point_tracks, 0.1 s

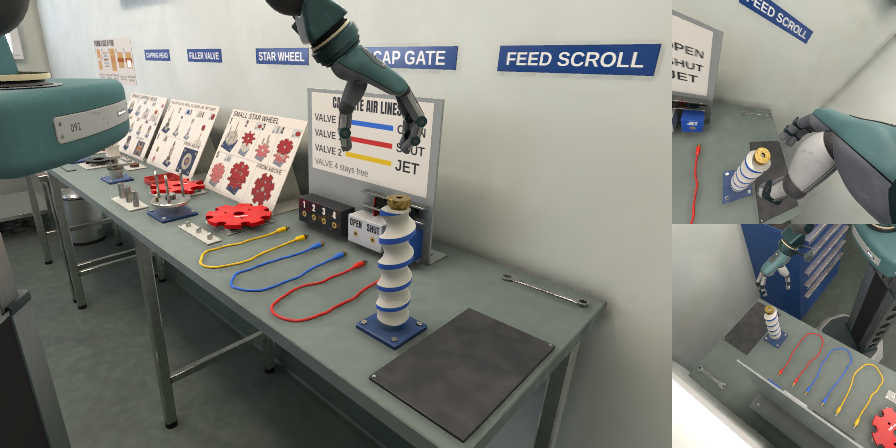R 59 -119 641, -1 86 51, 100 -1 3, 70, tips 15 4 124, 24 89 125, 6 89 125. Camera 1268, 1 -93 -36
0: (380.3, 54.3, 0.580)
1: (344.5, 141.5, 0.640)
2: (406.3, 141.0, 0.643)
3: (0.015, 0.004, 0.124)
4: (0.024, 0.089, 0.125)
5: (0.006, 0.089, 0.125)

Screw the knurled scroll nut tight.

0: (369.8, 46.0, 0.572)
1: (334.0, 134.9, 0.632)
2: (397.0, 134.8, 0.635)
3: (0.015, 0.003, 0.124)
4: (0.024, 0.090, 0.125)
